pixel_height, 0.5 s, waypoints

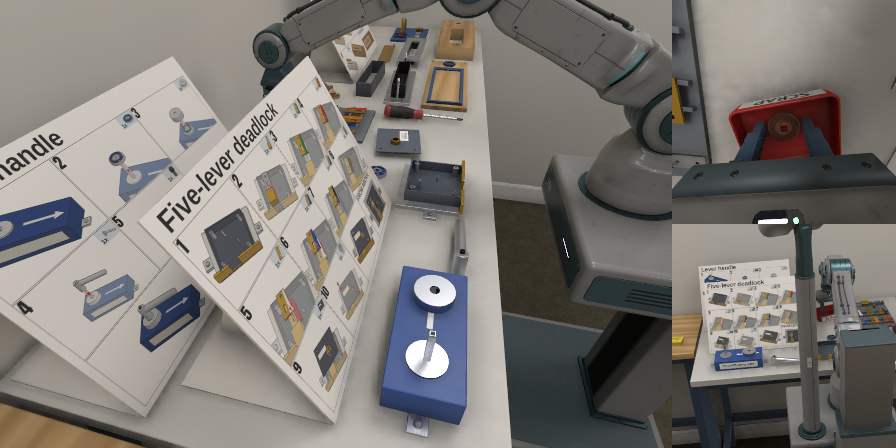R -117 435 784, 0 100 0, -5 0 -100, 48. Base. Camera 452, -1 64 77, 100 2 0

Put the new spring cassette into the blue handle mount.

R294131065500491500504 B500500500
